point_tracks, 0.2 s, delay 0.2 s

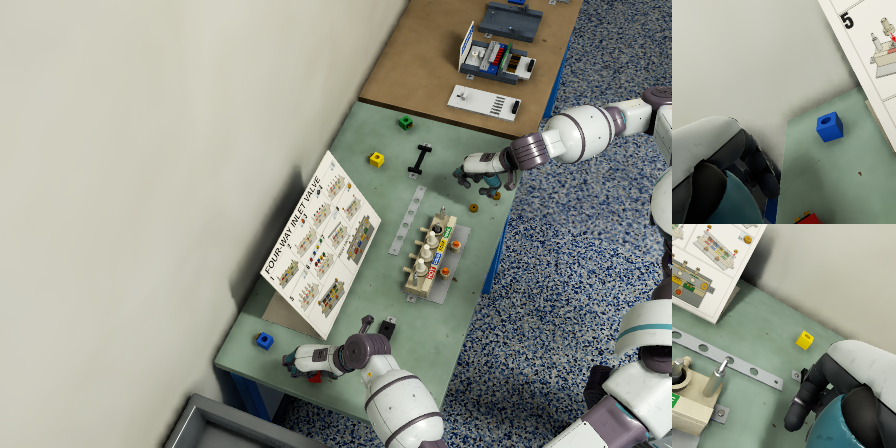R 398 -98 2086, 4 56 83, -83 -44 33, 12, tips 24 35 133, 26 81 135, 9 54 93. L -64 380 1852, -11 56 82, 99 14 3, 27, tips 24 -25 133, 25 -92 135, 8 -54 93. Base. Camera 1772, -7 -57 -82
0: (479.3, 162.4, 1.986)
1: (479.1, 191.0, 2.080)
2: (469.0, 186.2, 2.091)
3: (0.024, 0.035, 0.133)
4: (0.026, 0.081, 0.135)
5: (0.009, 0.054, 0.093)
10: (313.6, 353.0, 1.753)
11: (319.0, 373.9, 1.852)
12: (300.5, 371.4, 1.851)
13: (0.024, -0.025, 0.133)
14: (0.025, -0.092, 0.135)
15: (0.008, -0.054, 0.093)
base: (0.000, 0.000, 0.000)

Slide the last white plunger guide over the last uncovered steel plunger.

0: (484.8, 137.4, 2.044)
1: (484.5, 166.3, 2.138)
2: (475.0, 161.3, 2.150)
3: (0.024, 0.034, 0.133)
10: (313.6, 352.8, 1.753)
11: (319.1, 373.8, 1.852)
12: (300.3, 371.2, 1.851)
13: (0.024, -0.025, 0.134)
14: (0.025, -0.091, 0.135)
